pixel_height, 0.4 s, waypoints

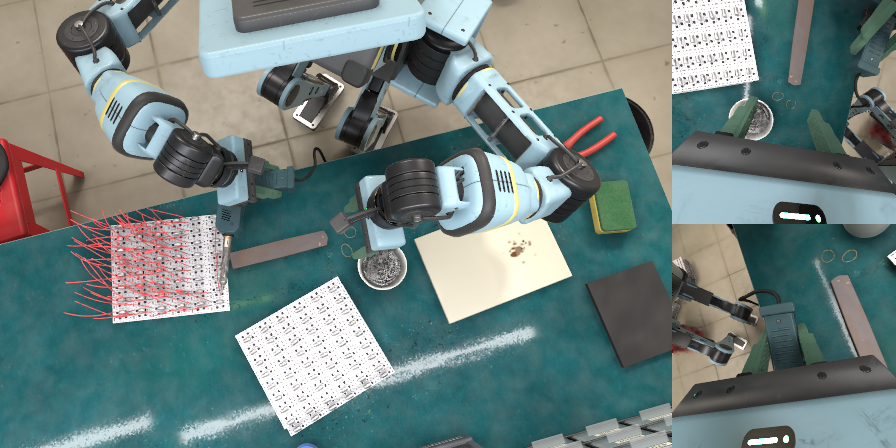R -118 990 302, 57 82 7, 11 0 -99, 37. L 33 927 196, -34 94 -7, -17 2 99, 71. Camera 1050, 0 98 22, 100 0 0

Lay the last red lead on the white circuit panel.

R277189023499501500490 L361230125502507499500
